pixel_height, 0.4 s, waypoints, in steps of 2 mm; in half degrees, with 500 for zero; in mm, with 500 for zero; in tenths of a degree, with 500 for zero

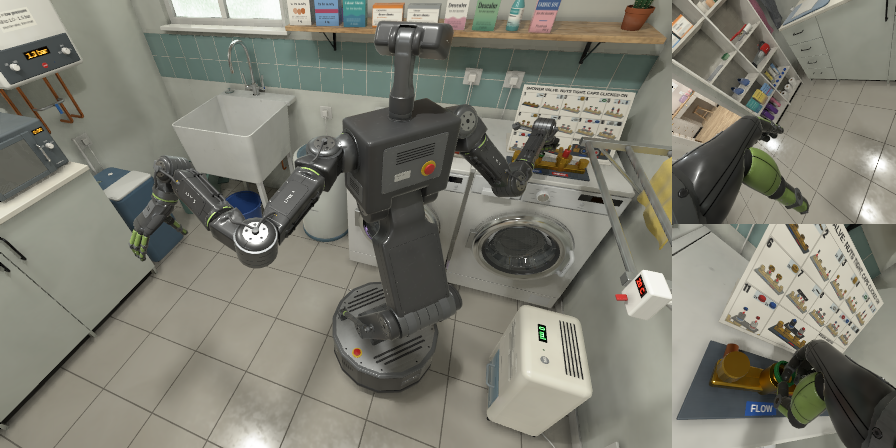R 833 786 1212, 14 99 1, 67 -10 73, 0, tips 18 37 107, 19 53 107, 7 44 67, -10 42 60, -21 40 54. L -511 616 613, 1 100 1, 80 -1 60, 96, tips 15 12 123, 21 -106 124, 4 -106 125, -13 -107 122, -28 -104 102. Base. Camera 1700, -4 68 73, 100 5 0

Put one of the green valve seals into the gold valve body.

R537156455500500500500t500502499i500497498m500500500r500500499l500500500 L162240542500500500500 B500500500
